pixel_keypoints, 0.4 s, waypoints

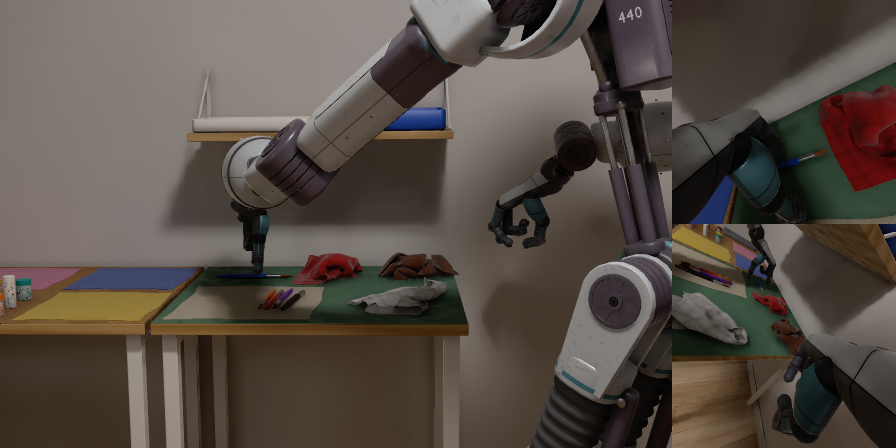R 392 51 2095, 1 99 15, -74 -9 66, 11, tips 24 35 133, 26 81 136, 9 54 93. L -181 85 2224, 2 99 15, 14 15 -98, 67, tips 21 2 154, 21 -117 156, 8 -55 93. Base. Camera 1202, -1 -99 -14

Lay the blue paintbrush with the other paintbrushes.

R681451500687535500674533500t500499500i500500500m500500500 L418478502420559506419552498t500484496i500510499m500500500 B500500500
